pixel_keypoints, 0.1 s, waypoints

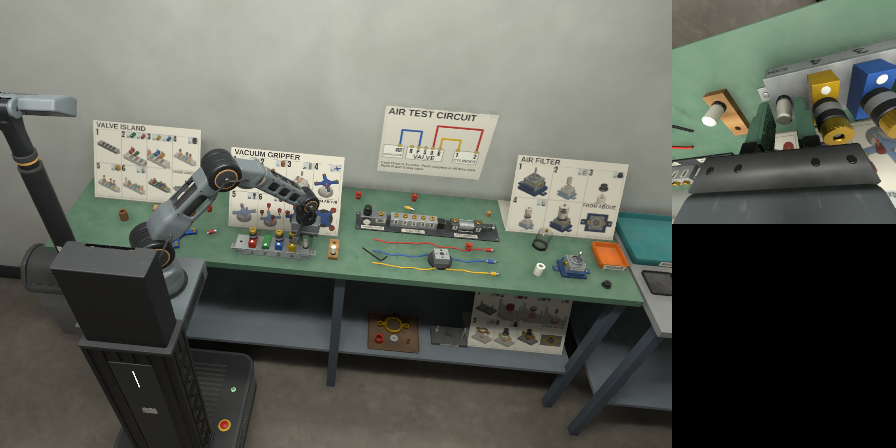R -109 59 1772, -5 73 68, -99 -13 6, 26. Base. Camera 1323, 5 -73 -68

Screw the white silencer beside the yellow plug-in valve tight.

R469485499474523499464522499 B500500500
